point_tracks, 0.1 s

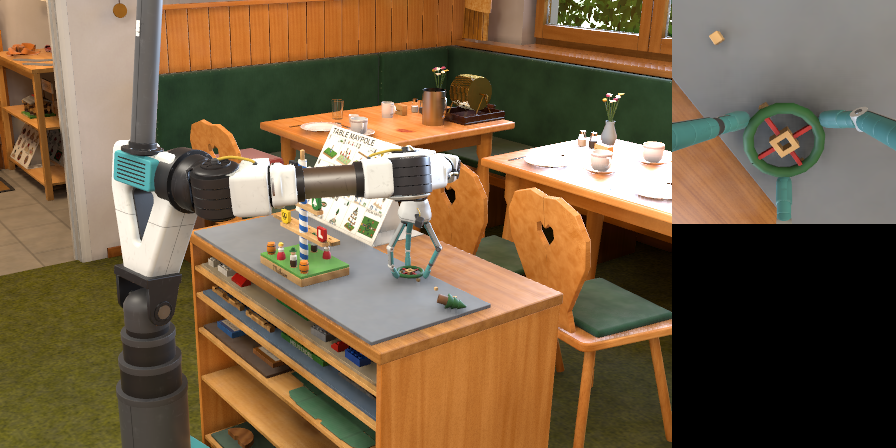R 193 121 2245, -3 92 39, -89 -20 40, 71, tips 0 -41 199, 36 21 199, -36 21 200. Base. Camera 1628, 0 -95 -32
0: (412.5, 227.0, 2.199)
1: (425.6, 273.5, 2.226)
2: (393.2, 265.6, 2.263)
3: (0.000, -0.041, 0.199)
4: (0.036, 0.021, 0.199)
5: (-0.036, 0.021, 0.200)
base: (0.000, 0.000, 0.000)

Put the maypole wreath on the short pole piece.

0: (412.5, 227.7, 2.200)
1: (422.9, 273.5, 2.231)
2: (395.8, 266.9, 2.262)
3: (0.000, -0.036, 0.199)
4: (0.028, 0.017, 0.198)
5: (-0.028, 0.016, 0.198)
